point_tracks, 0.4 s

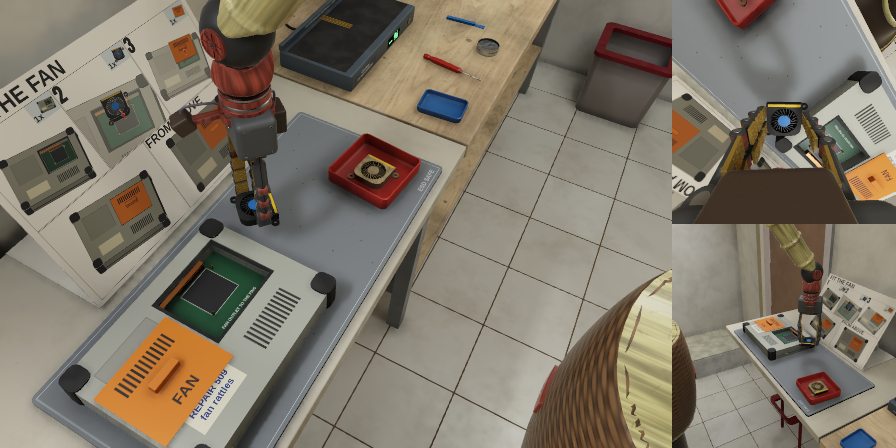R -117 -38 820, -4 63 78, 38 73 -57, 56. Camera 707, 3 -63 -78
0: (248.7, 136.1, 0.726)
1: (247.9, 179.5, 0.841)
2: (263.2, 215.7, 0.798)

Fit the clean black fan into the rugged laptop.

0: (229.3, 155.6, 0.699)
1: (216.7, 209.4, 0.799)
2: (260.6, 224.4, 0.785)
